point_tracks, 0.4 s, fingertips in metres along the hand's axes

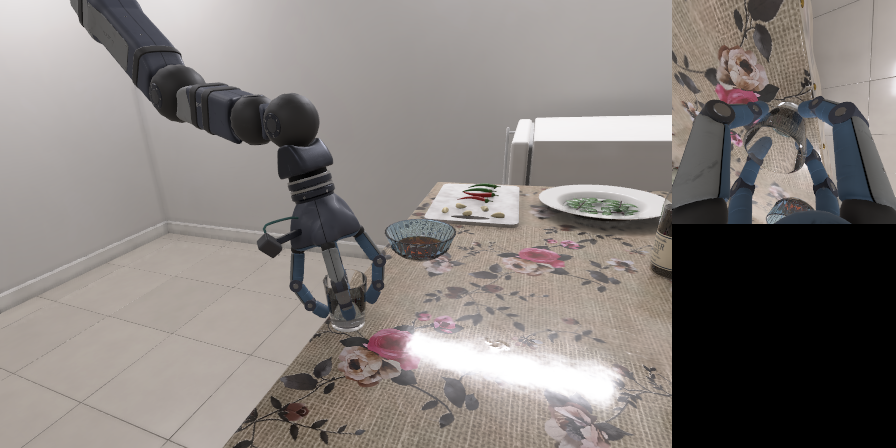R 14 106 561, 28 95 16, -4 -16 99, 52, tips 0 -35 147, 33 0 147, 0 33 147, -33 0 147. Camera 334, -7 -93 -35
0: (320.1, 217.2, 0.542)
1: (346.8, 308.4, 0.526)
2: (343.4, 290.7, 0.597)
3 thumb: (0.000, -0.035, 0.147)
4 index: (0.033, 0.000, 0.147)
5 middle: (0.000, 0.033, 0.147)
6 ring: (-0.033, 0.000, 0.147)

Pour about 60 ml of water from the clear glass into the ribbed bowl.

0: (320.0, 217.8, 0.542)
1: (346.9, 310.1, 0.522)
2: (343.2, 290.2, 0.601)
3 thumb: (0.000, -0.041, 0.147)
4 index: (0.039, 0.000, 0.147)
5 middle: (0.000, 0.038, 0.147)
6 ring: (-0.039, 0.000, 0.147)
